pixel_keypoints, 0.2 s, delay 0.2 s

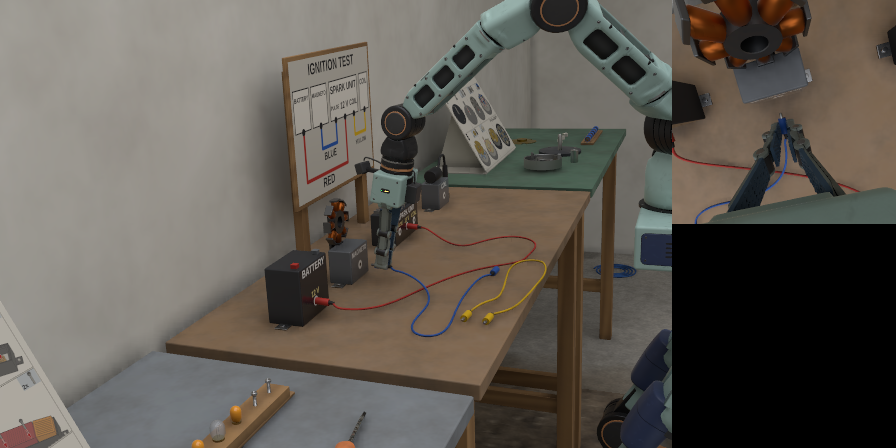R 97 67 1621, -11 93 34, 42 -27 87, 11. Base. Camera 1414, -7 -96 -27

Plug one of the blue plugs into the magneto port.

R543463509534548512538544506 B500500500
